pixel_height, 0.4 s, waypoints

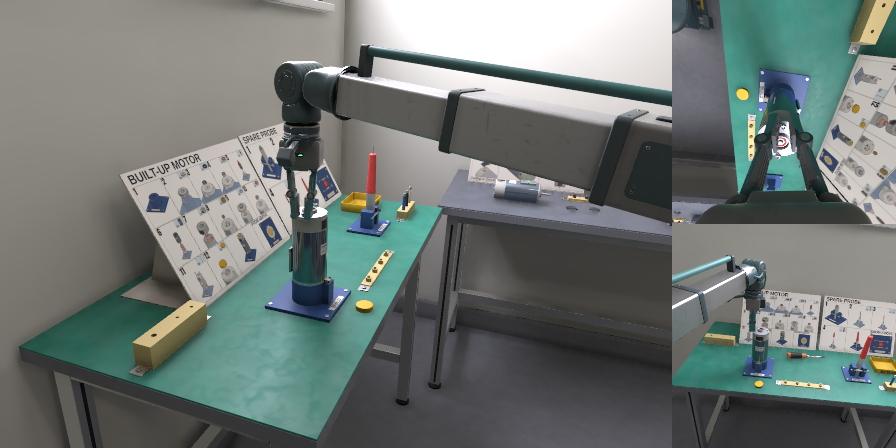R -57 288 844, 0 100 0, -98 0 17, 13. Base. Camera 500, 1 35 94, 100 -2 0

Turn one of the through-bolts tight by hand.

R304209211500424500495 B499500500
